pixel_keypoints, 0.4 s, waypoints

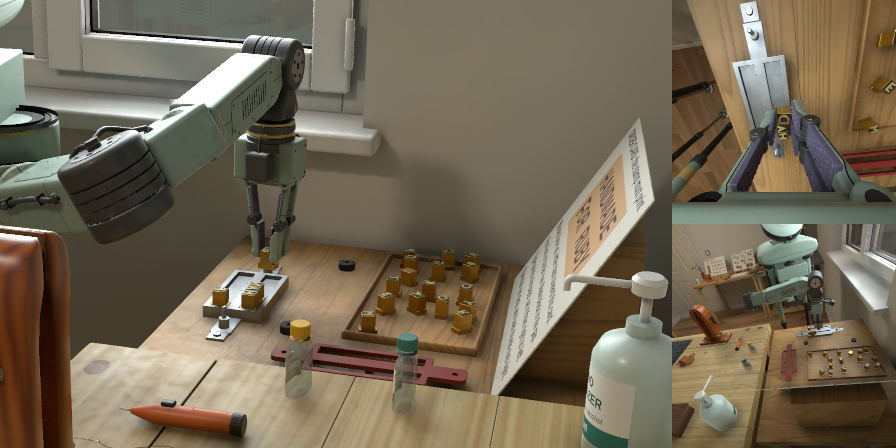R -91 27 1515, -4 95 31, 94 14 -32, 17. Base. Camera 585, 4 -95 -31

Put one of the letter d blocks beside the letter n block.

R426411501414537499436541503 B500500500
